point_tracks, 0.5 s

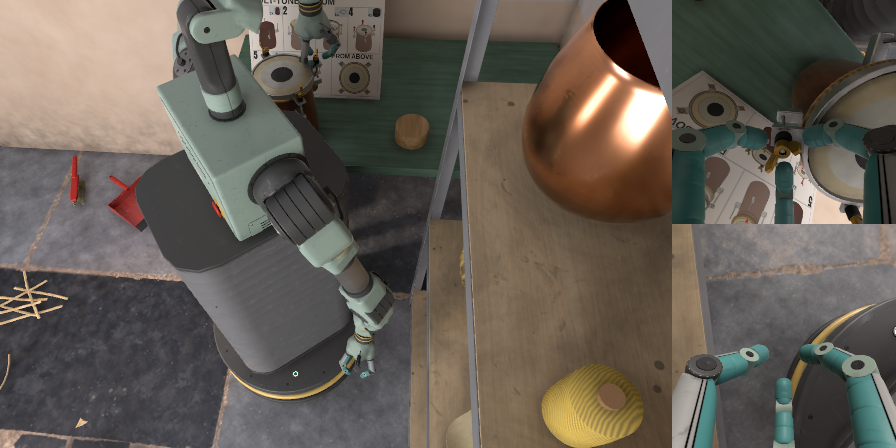R 66 462 1484, -11 81 57, -74 -45 50, 36, tips 0 -26 146, 22 13 147, -22 13 147. L -56 -458 1293, 4 53 85, -42 78 -46, 35, tips 0 27 133, 22 -13 132, -21 -12 132. Base. Camera 1839, -4 -53 -85
0: (361.1, 342.8, 1.416)
1: (362.4, 373.2, 1.470)
2: (349.1, 362.6, 1.498)
3: (0.000, -0.026, 0.146)
4: (0.022, 0.013, 0.147)
5: (-0.022, 0.013, 0.147)
10: (310.9, 19.4, 1.191)
11: (310.3, 64.5, 1.280)
12: (319.0, 52.2, 1.305)
13: (0.000, 0.027, 0.133)
14: (0.022, -0.013, 0.132)
15: (-0.021, -0.012, 0.132)
base: (0.000, 0.000, 0.000)

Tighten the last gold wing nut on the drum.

0: (361.1, 342.9, 1.416)
1: (362.4, 373.3, 1.471)
2: (349.1, 362.6, 1.499)
3: (0.000, -0.026, 0.147)
4: (0.023, 0.013, 0.147)
10: (311.1, 19.1, 1.191)
11: (323.2, 63.1, 1.280)
12: (306.9, 53.1, 1.305)
13: (0.000, 0.031, 0.132)
14: (0.025, -0.015, 0.132)
15: (-0.026, -0.015, 0.132)
